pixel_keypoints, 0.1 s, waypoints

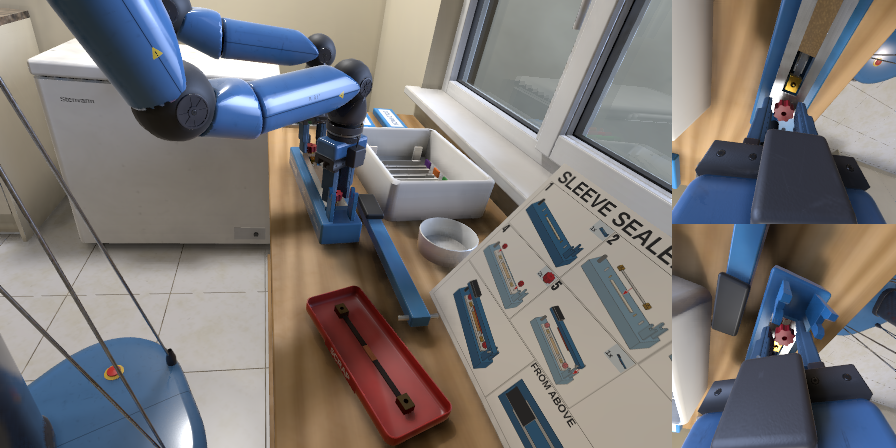R 0 -62 813, -11 83 55, -67 34 -66, 33. L -62 -198 1008, -11 83 54, -90 15 -41, 33. Base. Camera 1255, 11 -83 -54

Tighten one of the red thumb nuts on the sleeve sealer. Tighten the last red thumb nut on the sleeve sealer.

R506371500502445505495462494 L478312500468386492481378507 B500500500
